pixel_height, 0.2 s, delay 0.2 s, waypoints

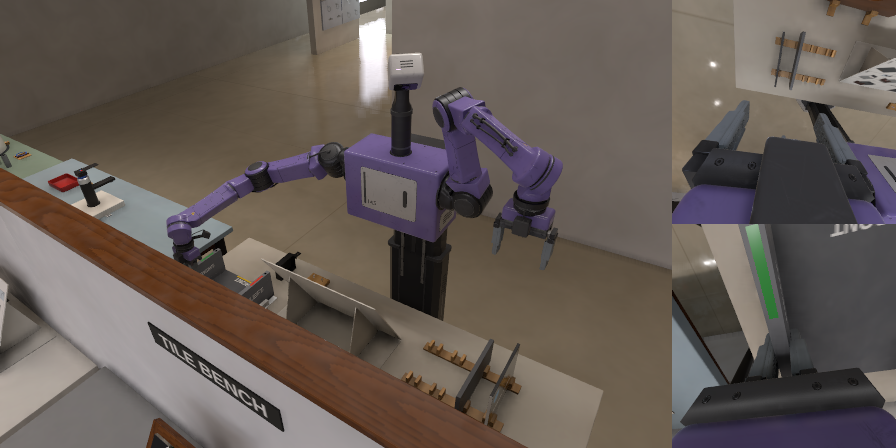R -593 1071 1302, 0 100 0, 81 0 -59, 20. L 366 660 814, 0 100 0, -81 0 59, 94. Base. Camera 1157, -4 56 83, 100 6 0

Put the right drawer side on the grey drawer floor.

R192272090500500500480 L518253498500500500500 B499500500
